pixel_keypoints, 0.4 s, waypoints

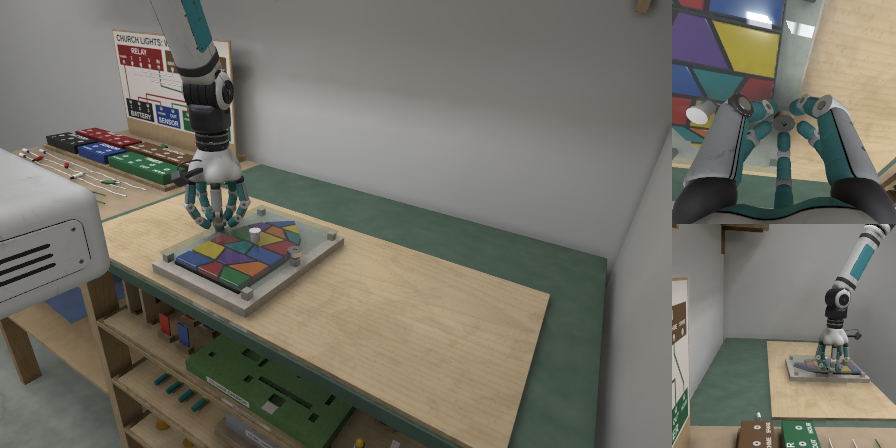R -236 -10 839, -5 90 44, -24 -44 87, 34, tips 0 -25 147, 24 -8 147, 15 20 147, -15 20 146, -24 -8 147. Base. Camera 438, 5 -90 -44

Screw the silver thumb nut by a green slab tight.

R378407500395496514372486487t500500500i500499500m500500500r500500500l500500499 B500500500
